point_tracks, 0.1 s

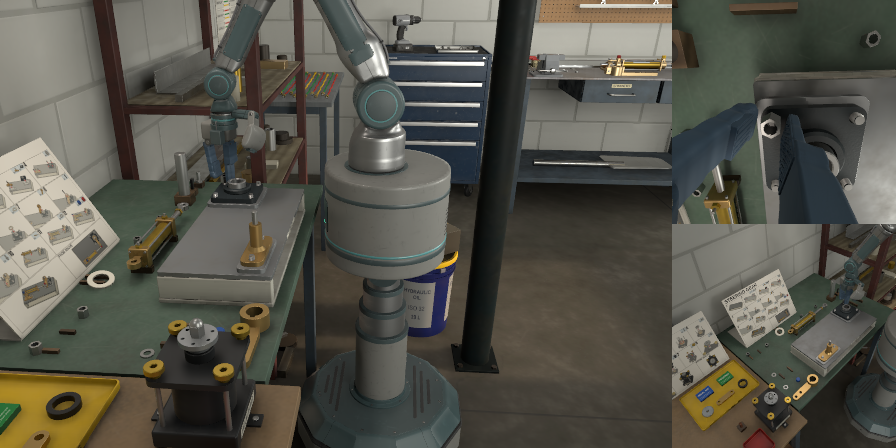R -289 -128 1512, 0 91 41, 92 16 -36, 28. Base. Camera 1441, 0 -91 -41
0: (223.8, 131.7, 1.462)
1: (220.0, 174.3, 1.520)
2: (235.2, 176.5, 1.503)
base: (0.000, 0.000, 0.000)

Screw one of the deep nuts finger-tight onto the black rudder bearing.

0: (224.5, 131.5, 1.468)
1: (219.4, 175.4, 1.515)
2: (237.3, 174.7, 1.519)
